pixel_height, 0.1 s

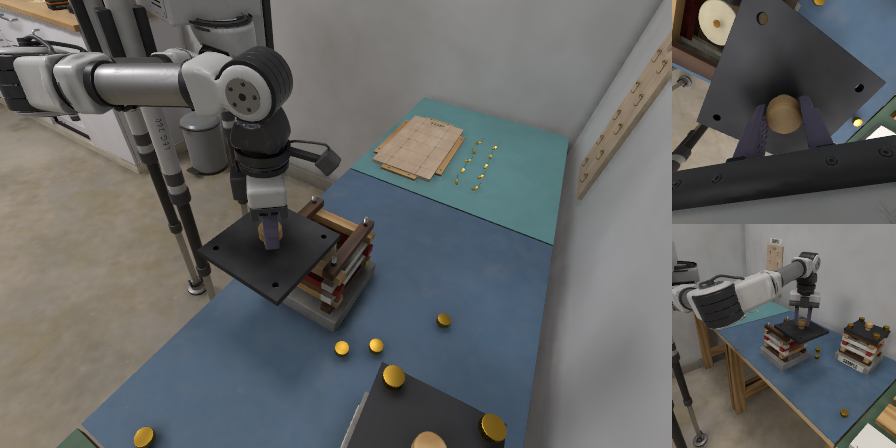R -79 368 365, 0 100 -1, 21 -1 -98, 35. Base. Camera 613, 4 69 73, 100 -6 0

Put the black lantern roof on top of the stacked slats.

R289214239501497499491 B500500500
